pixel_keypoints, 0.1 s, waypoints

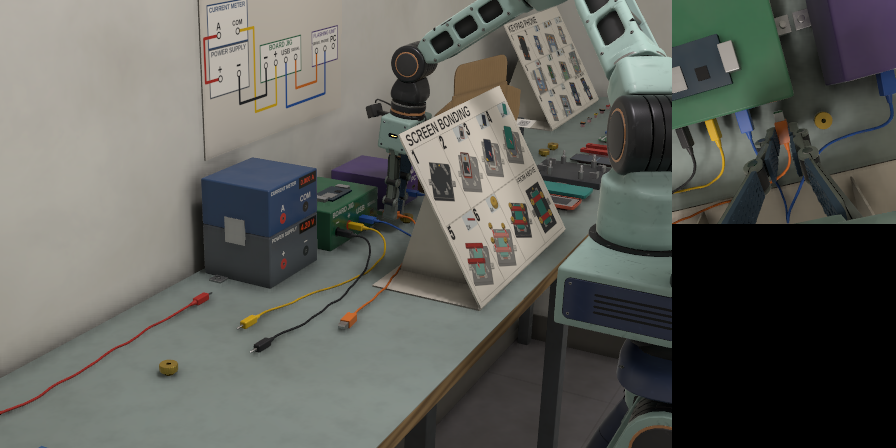R 110 -33 1893, -11 91 40, 50 -29 81, 15. Base. Camera 659, 0 -94 -34

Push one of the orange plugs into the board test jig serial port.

R564383500554475503558470497 B500499500
